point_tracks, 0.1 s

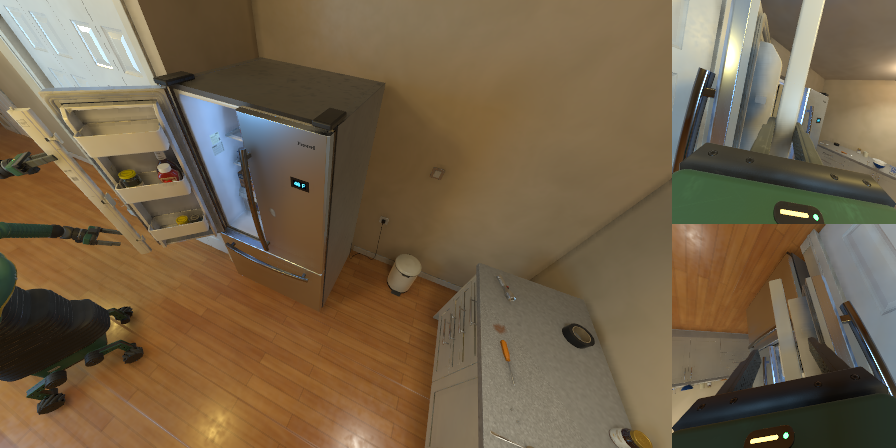R -1338 89 1386, 74 19 64, -37 -69 63, 81. L -1253 -304 996, 92 -35 16, 37 70 -61, 30. Base. Camera 2131, 8 -68 -72
0: (90.8, 234.4, 1.309)
1: (116.8, 243.5, 1.354)
2: (120.7, 231.6, 1.418)
10: (22.1, 162.9, 0.976)
11: (50.8, 157.5, 0.980)
12: (55.2, 151.8, 1.011)
base: (0.000, 0.000, 0.000)

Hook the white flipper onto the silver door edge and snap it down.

0: (97.3, 235.1, 1.327)
1: (123.1, 242.8, 1.379)
2: (125.9, 233.4, 1.429)
10: (23.0, 163.0, 0.979)
11: (53.3, 156.1, 0.993)
12: (55.1, 153.8, 1.005)
